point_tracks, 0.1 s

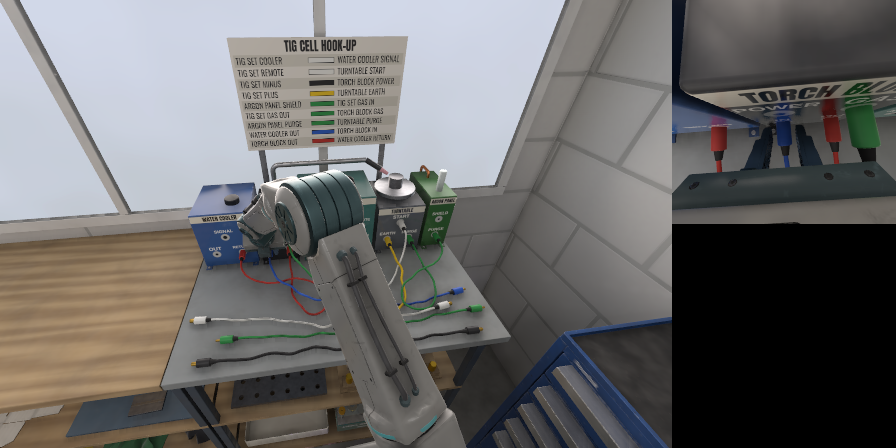R -209 86 878, -7 41 91, 99 -8 11, 29. Base. Head -11 37. Camera 654, 0 -80 -60
0: (262.2, 236.2, 0.769)
1: (260.7, 251.0, 0.875)
2: (276.5, 249.6, 0.881)
base: (0.000, 0.000, 0.000)
head: (-0.185, 0.641)

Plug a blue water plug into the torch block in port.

0: (261.5, 235.2, 0.759)
1: (259.7, 249.7, 0.866)
2: (276.7, 248.1, 0.872)
